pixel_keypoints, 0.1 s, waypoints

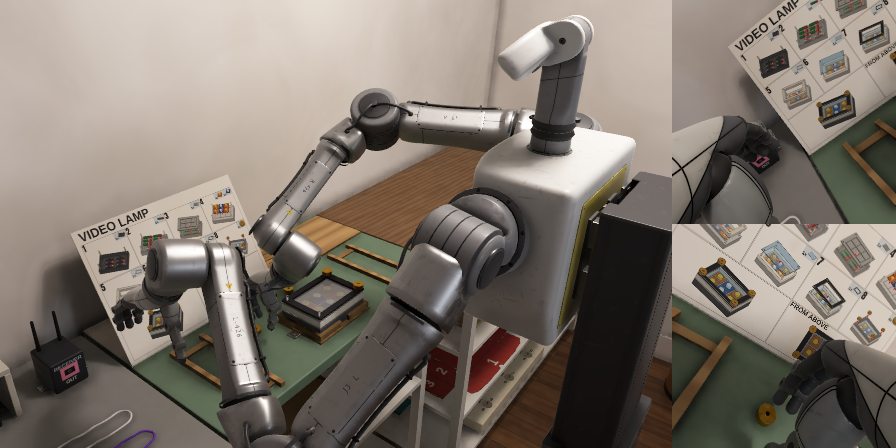R -162 210 1323, -2 89 46, -67 -35 65, 37, tips 14 24 134, 26 77 136, 7 78 135, -11 44 71. L -317 206 1071, 0 89 45, 78 29 -56, 104, tips 7 24 126, 25 -126 126, 7 -126 127, -11 -127 123. Base. Camera 830, 1 -89 -45

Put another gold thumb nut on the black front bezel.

R424571500435650498418630502t500500500i500499500m500501500r500500499 L314585500t500499500m500501500r500500500 B500500500
